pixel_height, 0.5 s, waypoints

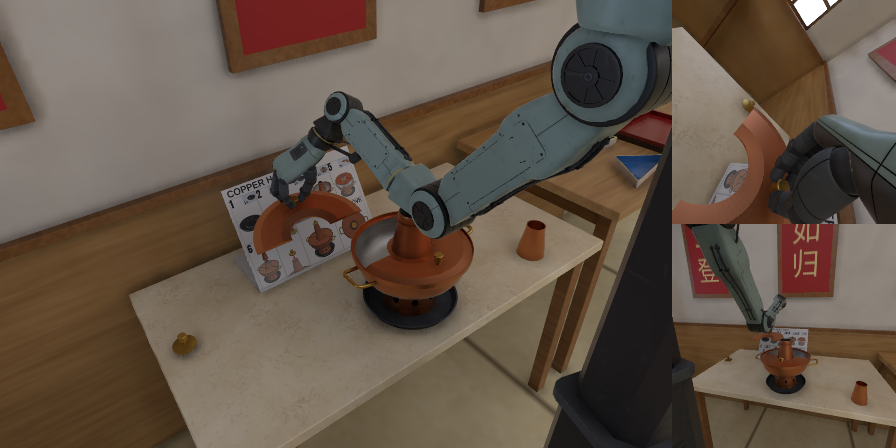R -140 631 1019, -13 95 28, -91 0 -42, 10, tips 20 40 148, 31 69 150, 7 70 150, -13 52 68. Base. Camera 911, -3 57 82, 100 6 0

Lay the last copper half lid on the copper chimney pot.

R366192274491500496490t500525490i497488496m500488494r500500500 B500500500
